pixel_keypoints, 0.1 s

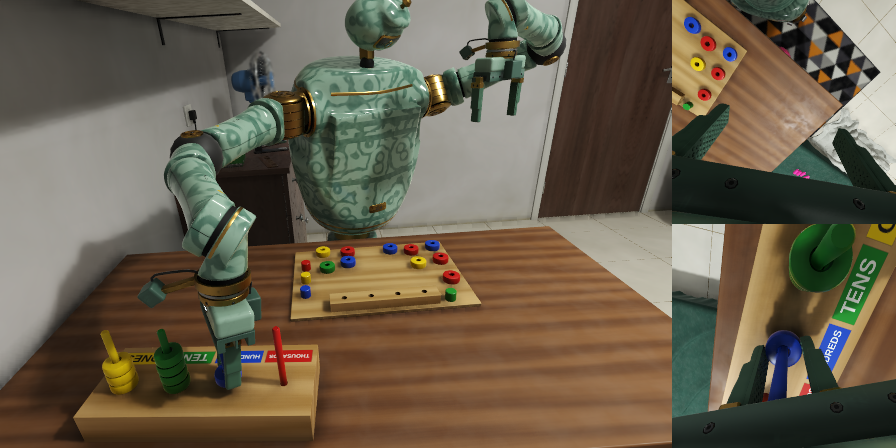R -151 204 531, -5 93 35, -48 -33 81, 35. L 370 -258 876, 6 91 42, 87 -25 42, 110. Camera 477, -5 -91 -42

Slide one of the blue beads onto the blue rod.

R388603501400739488387691511 L663250500675329500636339500
